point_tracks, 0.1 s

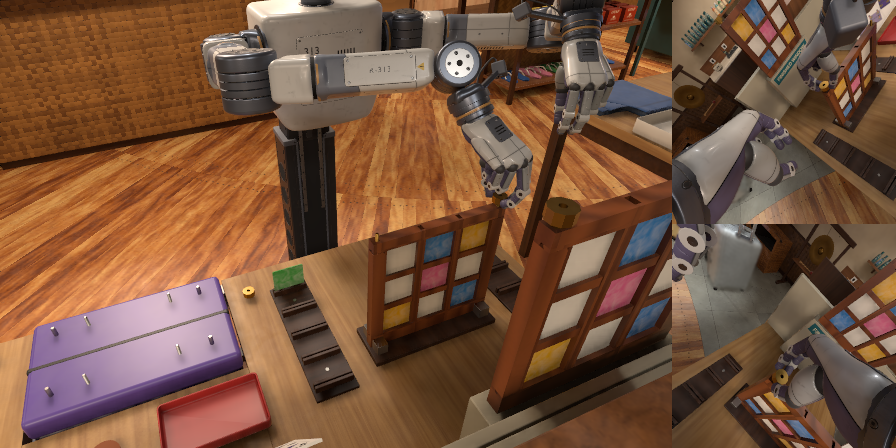R 275 -49 784, 7 79 60, 65 42 -63, 19, tips 16 29 125, 24 63 126, 5 63 125, -10 43 56, -22 42 51. L 410 -184 844, 3 80 60, 4 -60 80, 25, tips 15 -26 125, 24 -67 125, 6 -67 125, -10 -40 66, -21 -39 60. Base. Camera 719, -3 -80 -60
0: (510.4, 127.9, 0.711)
1: (489.2, 189.1, 0.796)
2: (509.5, 198.0, 0.771)
3: (0.016, 0.029, 0.125)
4: (0.024, 0.063, 0.126)
5: (0.005, 0.063, 0.125)
6: (-0.010, 0.043, 0.056)
7: (-0.022, 0.042, 0.051)
10: (581.7, 53.7, 0.772)
11: (558.1, 116.0, 0.862)
12: (566.8, 126.8, 0.826)
13: (0.015, -0.026, 0.125)
14: (0.024, -0.067, 0.125)
15: (0.006, -0.067, 0.125)
16: (-0.010, -0.040, 0.066)
17: (-0.021, -0.039, 0.060)
base: (0.000, 0.000, 0.000)

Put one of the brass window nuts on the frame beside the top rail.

0: (510.2, 128.0, 0.711)
1: (484.6, 187.2, 0.802)
2: (513.9, 200.1, 0.766)
3: (0.016, 0.020, 0.124)
4: (0.024, 0.074, 0.125)
5: (0.006, 0.074, 0.125)
6: (-0.010, 0.041, 0.060)
7: (-0.021, 0.040, 0.053)
10: (581.5, 53.5, 0.772)
11: (558.0, 115.9, 0.862)
12: (566.7, 126.6, 0.826)
16: (-0.010, -0.041, 0.066)
17: (-0.021, -0.039, 0.059)
